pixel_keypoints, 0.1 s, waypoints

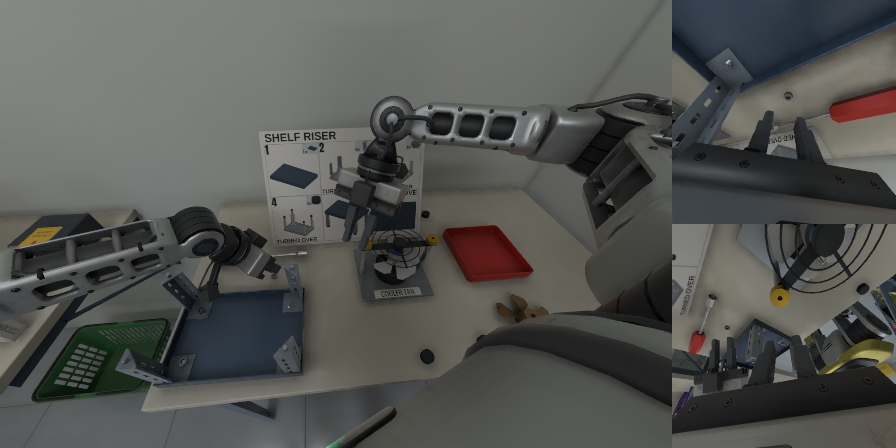R 38 28 426, -23 89 40, 85 38 -37, 24. L -155 94 522, 25 39 89, -81 -42 41, 30. Base. Head -26 46. Camera 499, 0 -70 -72

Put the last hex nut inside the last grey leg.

R537429500509513499529527500 L400536502426551502440566501 B500500500 E499499
